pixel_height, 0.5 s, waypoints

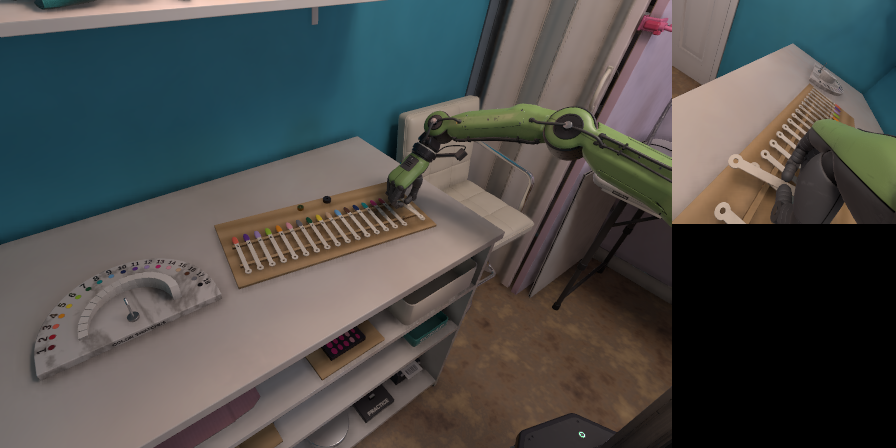R 204 616 827, 0 100 -1, -83 0 -56, 0, tips 17 35 106, 19 56 108, 6 44 71, -10 41 63. Base. Camera 659, 3 64 77, 100 -4 0

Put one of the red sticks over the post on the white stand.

R407217064506435499500t500501499i500499499m500500501r500500500 B500500500
